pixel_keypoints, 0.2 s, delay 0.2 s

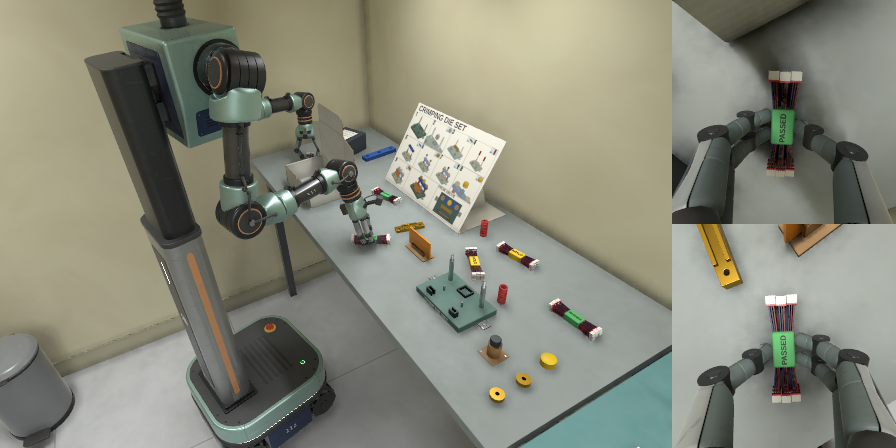R 102 39 1338, 37 78 50, -11 57 -81, 22, tips 0 -20 146, 12 19 147, -12 19 147. L -112 -271 1827, 8 91 41, -100 6 6, 22, tips 0 18 146, 12 -21 147, -12 -21 147. Base. Camera 815, -9 -82 -56

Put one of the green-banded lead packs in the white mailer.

R518458489532503484532511495t500516493i500488495m500488495 L468350492468393492474392492t500483493i500513496m500513496
